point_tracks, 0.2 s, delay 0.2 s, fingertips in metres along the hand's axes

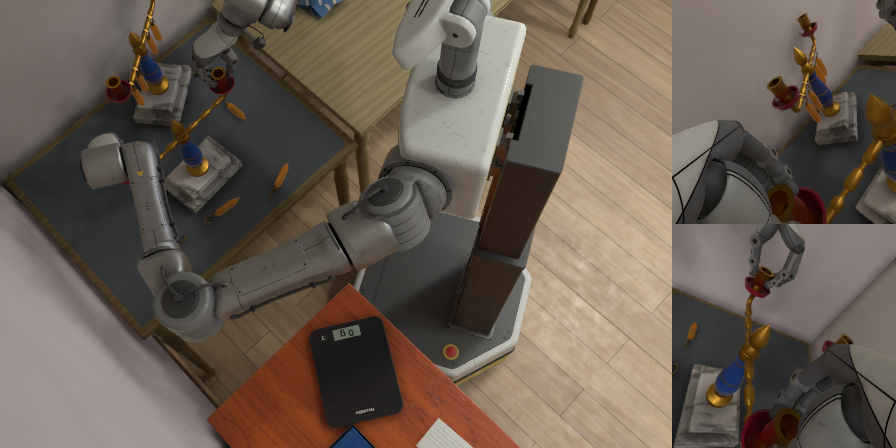R -267 -341 1682, 7 37 92, -94 33 -6, 23, tips 16 33 134, 26 71 136, 6 72 135, -11 65 131. L -466 -126 1607, 6 38 92, 47 80 -36, 22, tips 16 -33 134, 26 -71 135, 6 -72 135, -11 -66 132. Base. Camera 1702, -7 -38 -92
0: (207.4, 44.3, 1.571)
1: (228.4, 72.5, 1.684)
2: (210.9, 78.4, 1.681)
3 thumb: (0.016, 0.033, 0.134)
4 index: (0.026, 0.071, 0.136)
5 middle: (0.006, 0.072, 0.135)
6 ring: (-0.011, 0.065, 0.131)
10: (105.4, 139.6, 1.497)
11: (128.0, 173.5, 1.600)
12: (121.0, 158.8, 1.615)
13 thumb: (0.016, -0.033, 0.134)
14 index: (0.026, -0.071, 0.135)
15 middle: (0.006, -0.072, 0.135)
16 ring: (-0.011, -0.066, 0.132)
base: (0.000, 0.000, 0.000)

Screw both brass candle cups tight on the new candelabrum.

0: (207.3, 44.9, 1.571)
1: (223.9, 78.6, 1.679)
2: (214.3, 73.8, 1.685)
3 thumb: (0.018, 0.056, 0.126)
4 index: (0.023, 0.053, 0.131)
5 middle: (0.006, 0.063, 0.132)
6 ring: (-0.011, 0.066, 0.131)
10: (103.8, 139.7, 1.496)
11: (121.0, 171.6, 1.602)
12: (125.7, 160.9, 1.612)
13 thumb: (0.017, -0.058, 0.124)
14 index: (0.023, -0.054, 0.129)
15 middle: (0.006, -0.062, 0.131)
